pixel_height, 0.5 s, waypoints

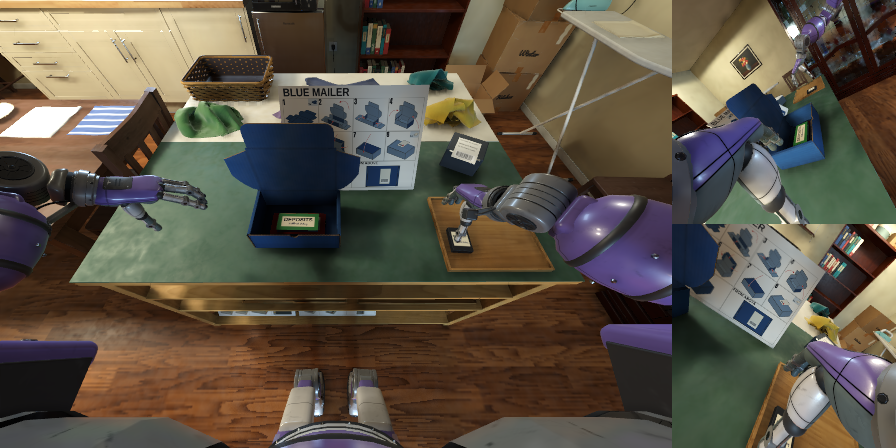R 292 463 315, 0 100 0, 4 0 100, 96, tips 16 -9 124, 21 102 125, 4 102 125, -12 103 122. L -362 424 296, 24 97 10, -89 26 -36, 96, tips 15 13 123, 21 -106 124, 4 -107 125, -12 -107 121. Base. Head 0 57. Camera 578, 0 84 54, 100 0 0

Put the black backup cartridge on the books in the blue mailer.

R470226089500502500499t500500500i500499500m500500500r500499500 L178215154500500500500t500500500m500499500r500500500 B500500500
